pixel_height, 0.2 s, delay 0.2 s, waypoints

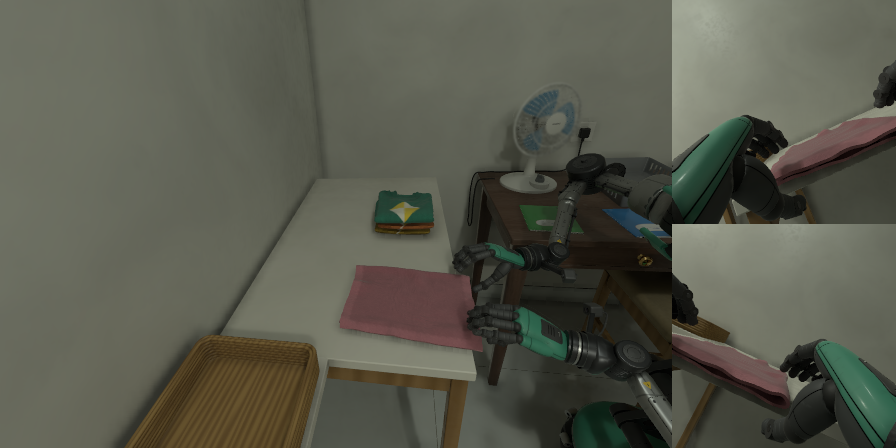R 288 542 661, -82 55 -16, -57 -81 10, 63, tips 15 8 125, 21 85 126, 4 86 126, -12 87 122, -27 88 109. L 258 538 493, -72 54 43, 56 82 -9, 63, tips 15 -8 125, 21 -86 126, 4 -86 125, -13 -87 122, -28 -89 109. Base. Camera 553, -4 48 88, 100 9 0

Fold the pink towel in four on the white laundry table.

R459277012500501499494t500500500i500499500m500498500r500494500l500496500 L472326017500501500487t501496500i500505500m500504500r500504500l500506500 B500500500
